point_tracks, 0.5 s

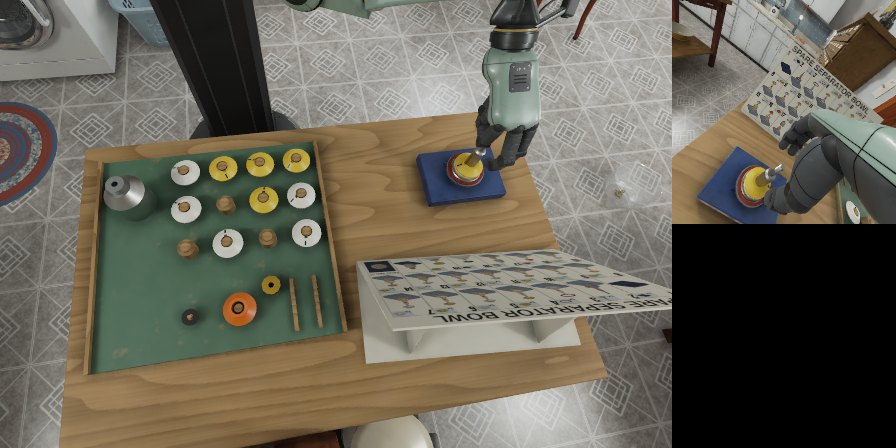R 283 -155 659, -5 35 93, 14 93 -34, 67, tips 19 12 149, 30 98 150, 8 99 150, -13 49 76. Base. Camera 707, 6 -35 -94
0: (525.2, 93.1, 0.547)
1: (482.7, 118.6, 0.674)
2: (496.4, 159.0, 0.644)
3: (0.019, 0.012, 0.149)
4: (0.030, 0.098, 0.150)
5: (0.008, 0.099, 0.150)
6: (-0.013, 0.049, 0.076)
base: (0.000, 0.000, 0.000)

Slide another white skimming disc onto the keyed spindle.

0: (495.6, 85.0, 0.514)
1: (455.6, 113.1, 0.640)
2: (470.3, 155.4, 0.611)
4: (0.030, 0.099, 0.150)
6: (-0.013, 0.049, 0.080)
